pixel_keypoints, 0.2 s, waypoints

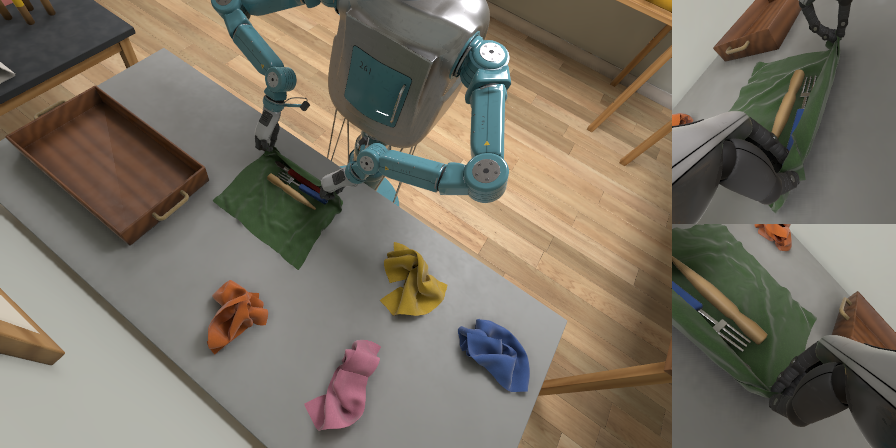R -211 -256 1185, -2 35 94, -61 74 -29, 0, tips 16 43 122, 21 56 124, 5 57 123. L -4 -99 1133, 2 31 95, 97 -24 6, 0, tips 16 -42 122, 21 -55 124, 4 -57 124. Base. Camera 1792, 12 -47 -87

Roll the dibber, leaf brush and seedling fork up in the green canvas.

R422357490435380494429390494t501505498i500495498m500499500 L491436490498454493492457494t501492497i500506498m500502499 B500500500
